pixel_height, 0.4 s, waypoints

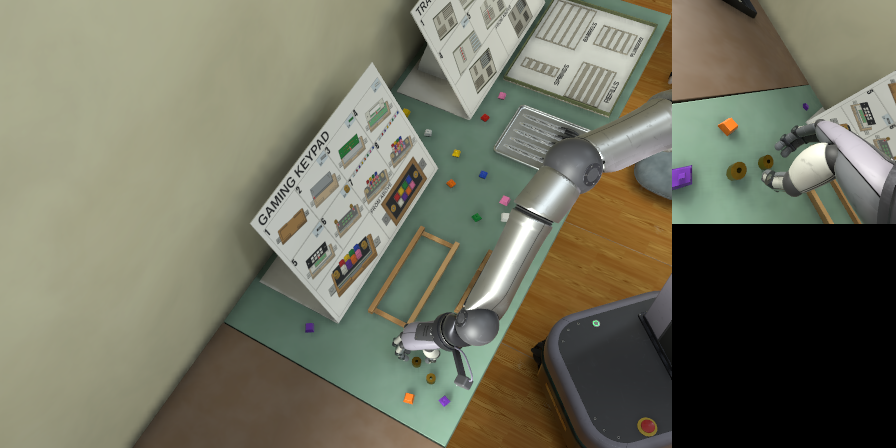R 23 1281 490, 0 100 0, -96 0 29, 28, tips 13 19 104, 20 60 105, 5 60 105, -8 34 56. Base. Camera 1312, -9 85 52, 99 10 0

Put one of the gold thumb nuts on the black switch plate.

R416359014500500500499t500500500i500500500m500500500r500500499 B500500500
